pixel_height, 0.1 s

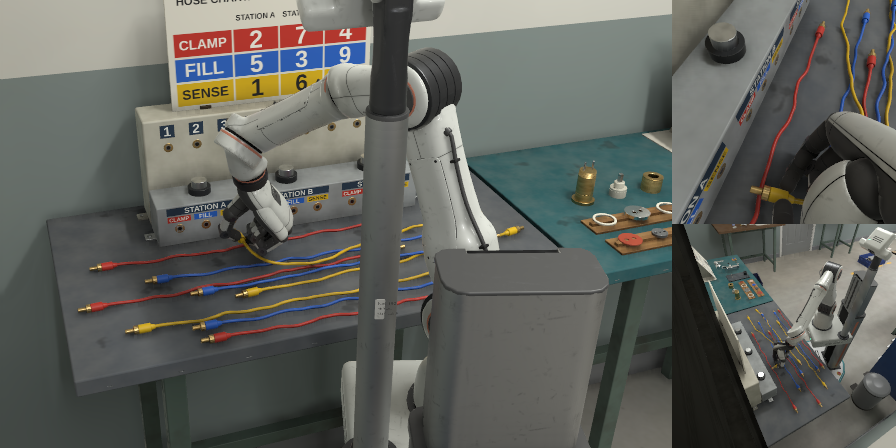R -177 898 1519, -52 84 17, 84 47 28, 1, tips 23 50 154, 26 81 156, 9 65 88, -14 62 79, -31 60 72. Base. Camera 926, 1 49 87, 100 -2 0

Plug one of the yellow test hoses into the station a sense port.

R237239030496506499499t501508497i501492496m500500500r500500499l500501500 B500500500
